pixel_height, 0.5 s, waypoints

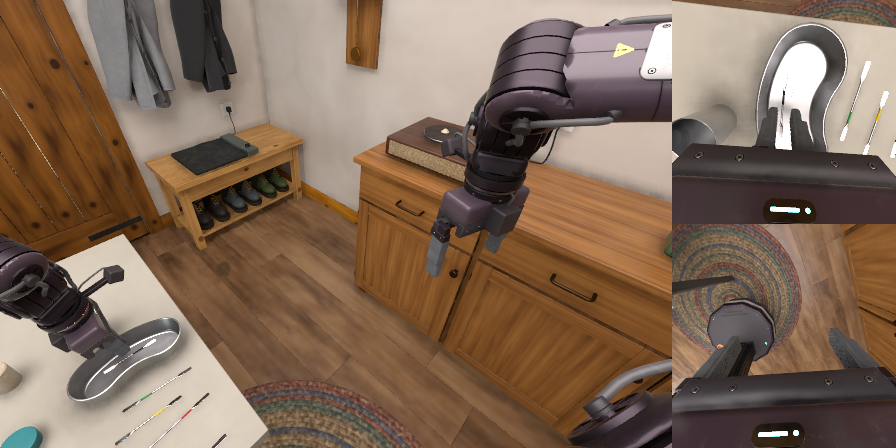R 201 338 344, 0 100 0, 90 0 43, 110. L -425 567 323, 13 98 14, 72 0 -69, 15. Base. Camera 616, 0 63 78, 100 0 0

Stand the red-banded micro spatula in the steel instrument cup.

R464254278500500500500 L136370068478495520508 B500500500
